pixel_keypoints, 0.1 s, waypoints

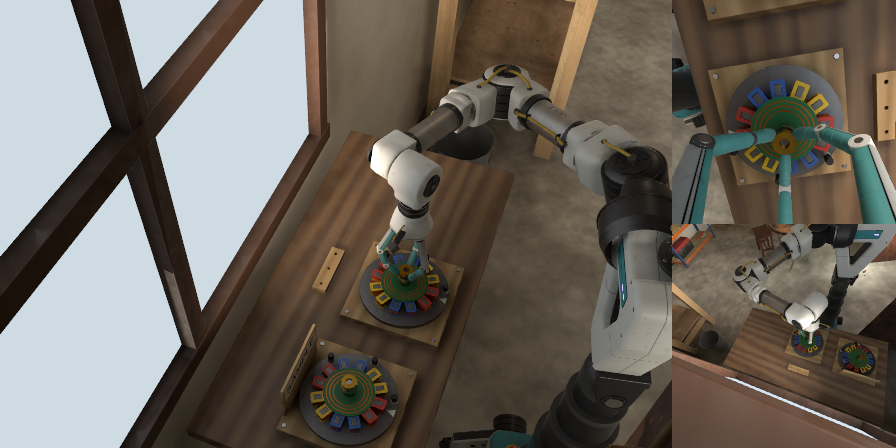R 151 99 1590, 1 64 77, -49 -67 56, 25, tips 0 -18 199, 17 9 199, -16 11 199. Base. Camera 1386, 0 -64 -77

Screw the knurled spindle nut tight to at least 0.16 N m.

R573515499567575502571559497t500505499i490497497m507492497 B500500500
